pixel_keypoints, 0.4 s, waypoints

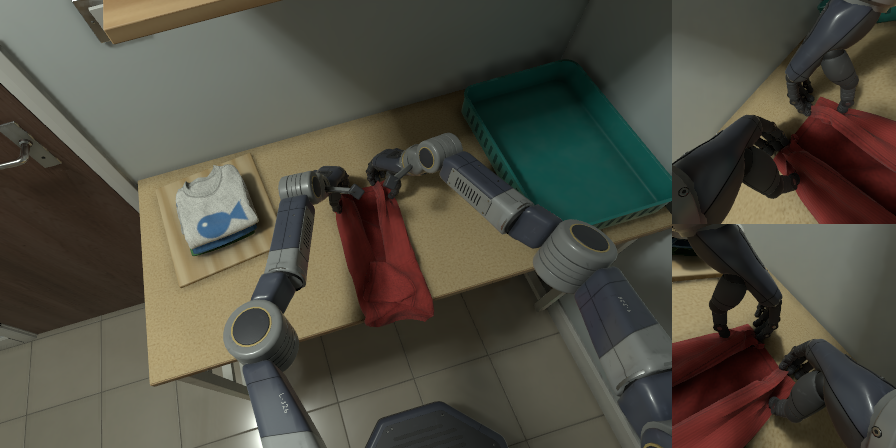R 116 -91 1020, -1 55 84, -65 -64 41, 44, tips 15 17 124, 21 76 126, 4 76 125, -13 75 121, -27 77 109. L 13 -62 1016, 22 49 85, -20 87 -45, 45, tips 15 -17 124, 21 -77 125, 4 -77 125, -13 -75 122, -27 -77 110. Base. Camera 1687, -9 -46 -88

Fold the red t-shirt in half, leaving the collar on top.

R551396501550452506541439495t502520496i499489498m500492499r500493501l500493500 L493419501504469509505454493t502476495i499514498m500509499r500507500l500508500 B500500500
